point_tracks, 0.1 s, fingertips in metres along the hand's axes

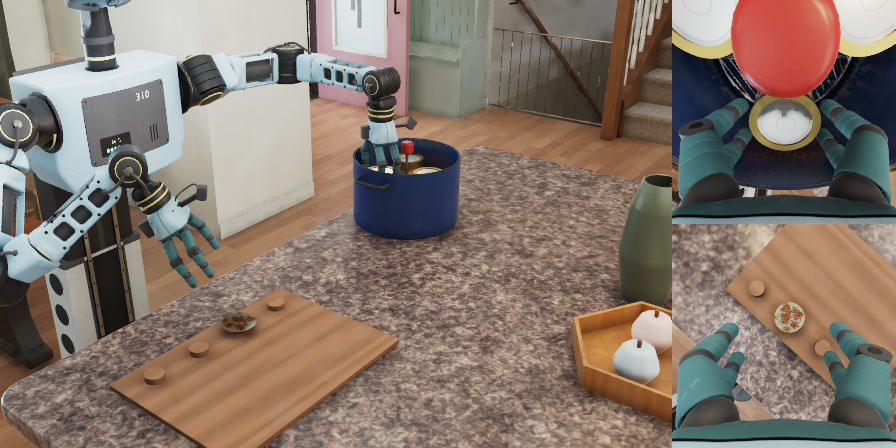R -245 68 1413, 52 76 38, 5 42 -91, 94, tips 19 -55 131, 19 55 131, -19 55 131, -19 -56 131. L 107 -124 1853, 2 90 43, 34 40 -85, 74, tips 18 45 131, 19 -45 131, -19 -45 131, -19 45 131. Base. Camera 808, -2 -91 -42
0: (162.3, 209.8, 1.368)
1: (205.0, 246.3, 1.465)
2: (198.4, 275.0, 1.362)
3 thumb: (0.019, -0.055, 0.131)
4 index: (0.019, 0.055, 0.131)
5 middle: (-0.019, 0.055, 0.131)
6 ring: (-0.019, -0.056, 0.131)
10: (379.9, 123.6, 1.802)
11: (387.2, 178.2, 1.813)
12: (372.1, 165.0, 1.893)
13 thumb: (0.018, 0.045, 0.131)
14 index: (0.019, -0.045, 0.131)
15 middle: (-0.019, -0.045, 0.131)
16 ring: (-0.019, 0.045, 0.131)
base: (0.000, 0.000, 0.000)

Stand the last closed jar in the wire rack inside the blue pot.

0: (162.1, 209.8, 1.368)
1: (205.0, 246.2, 1.465)
2: (198.4, 275.0, 1.361)
5 middle: (-0.019, 0.056, 0.131)
6 ring: (-0.019, -0.056, 0.132)
10: (380.3, 113.9, 1.792)
11: (387.6, 168.8, 1.803)
12: (372.4, 156.0, 1.883)
14 index: (0.019, -0.044, 0.131)
16 ring: (-0.019, 0.046, 0.131)
